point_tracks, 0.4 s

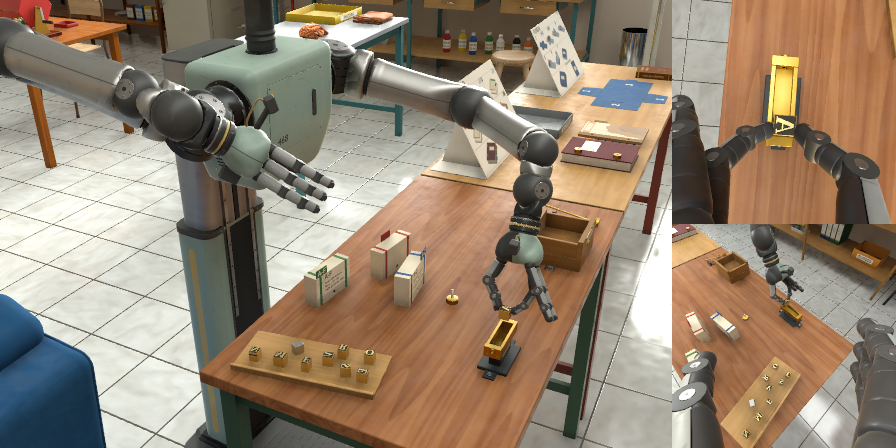R -53 -74 1195, 80 39 45, 32 36 -88, 126, tips 0 -75 145, 23 74 147, 0 74 147, -23 74 147. L 341 161 1433, -21 98 3, -87 -20 44, 16, tips 0 18 145, 23 -87 141, 0 -16 146, -23 -87 141. Base. Camera 1714, -3 -89 -46
0: (240.7, 147.0, 1.140)
1: (291.5, 165.6, 1.259)
2: (316.4, 192.6, 1.131)
3: (0.000, -0.075, 0.145)
4: (0.023, 0.074, 0.147)
5: (0.000, 0.074, 0.147)
6: (-0.023, 0.074, 0.147)
10: (519.4, 244.9, 1.429)
11: (497.7, 301.7, 1.441)
12: (515.4, 306.2, 1.425)
13: (0.000, 0.018, 0.145)
14: (0.023, -0.087, 0.141)
15: (0.000, -0.016, 0.146)
16: (-0.023, -0.087, 0.141)
base: (0.000, 0.000, 0.000)

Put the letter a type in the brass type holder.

0: (240.7, 147.1, 1.141)
1: (291.5, 165.7, 1.259)
2: (316.4, 192.6, 1.131)
10: (519.2, 250.8, 1.434)
11: (501.9, 308.5, 1.443)
12: (512.4, 311.1, 1.433)
13: (0.000, 0.010, 0.142)
14: (0.023, -0.088, 0.140)
15: (0.000, -0.003, 0.141)
16: (-0.023, -0.088, 0.140)
